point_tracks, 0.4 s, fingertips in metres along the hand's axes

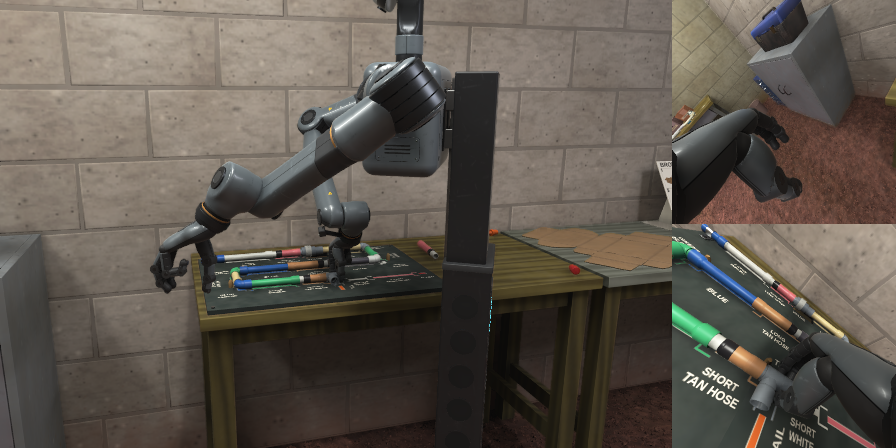R 5 146 1628, -1 98 20, -24 -20 95, 19, tips 14 28 123, 25 63 125, 6 64 124, -14 43 56. L -281 114 1081, 0 98 22, 99 4 -14, 56, tips 16 -11 123, 27 -83 124, 6 -83 124, -13 -40 67. Base. Camera 543, 0 -97 -23
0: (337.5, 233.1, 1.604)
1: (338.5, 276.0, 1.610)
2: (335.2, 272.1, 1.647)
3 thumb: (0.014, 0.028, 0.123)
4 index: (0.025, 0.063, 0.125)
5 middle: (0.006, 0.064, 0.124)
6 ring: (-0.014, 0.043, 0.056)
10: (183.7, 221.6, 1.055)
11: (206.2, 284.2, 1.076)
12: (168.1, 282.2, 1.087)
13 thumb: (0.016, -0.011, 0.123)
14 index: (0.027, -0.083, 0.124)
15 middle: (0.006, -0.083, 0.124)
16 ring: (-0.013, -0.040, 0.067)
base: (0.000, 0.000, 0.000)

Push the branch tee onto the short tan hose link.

0: (339.5, 232.8, 1.607)
1: (340.2, 274.9, 1.619)
2: (337.9, 272.6, 1.642)
3 thumb: (0.018, 0.059, 0.111)
4 index: (0.024, 0.046, 0.119)
5 middle: (0.006, 0.051, 0.118)
10: (183.0, 221.3, 1.057)
11: (205.6, 284.0, 1.077)
12: (167.4, 281.9, 1.088)
15 middle: (0.006, -0.084, 0.124)
base: (0.000, 0.000, 0.001)
